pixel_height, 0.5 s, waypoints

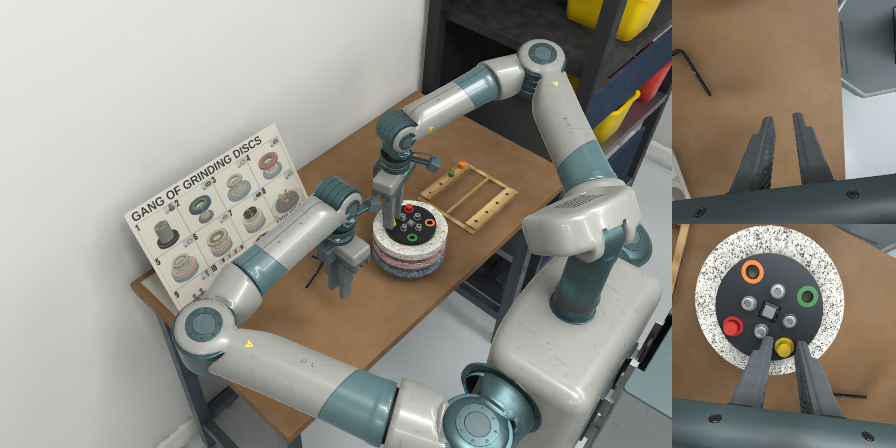R 108 1146 1080, 0 100 0, -49 0 -87, 26. L -14 1129 867, 0 100 0, 72 0 -70, 22. Base. Camera 1275, -1 73 68, 100 2 0

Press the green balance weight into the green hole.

R391213145500500500500 L338286147 B500500500
